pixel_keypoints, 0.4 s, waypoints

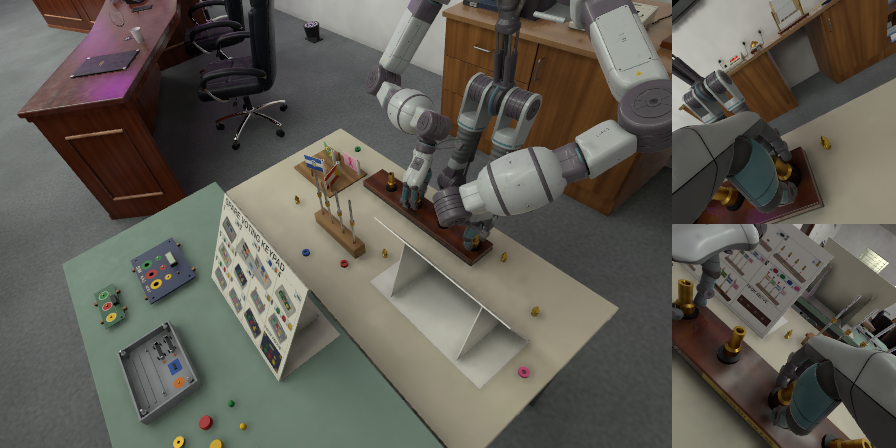R 277 -85 1336, 12 66 74, -66 61 -44, 35, tips 21 29 153, 34 84 155, 9 85 155. L 423 48 1188, 14 67 73, -71 58 -40, 35, tips 22 -30 153, 34 -85 155, 9 -85 154. Base. Camera 1017, -14 -67 -73

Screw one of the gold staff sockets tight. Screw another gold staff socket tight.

R579423501577452508580472493t500498500i500503500m500502500 L642481498638534490634510508t500502500i500497500m500497500 B500500500
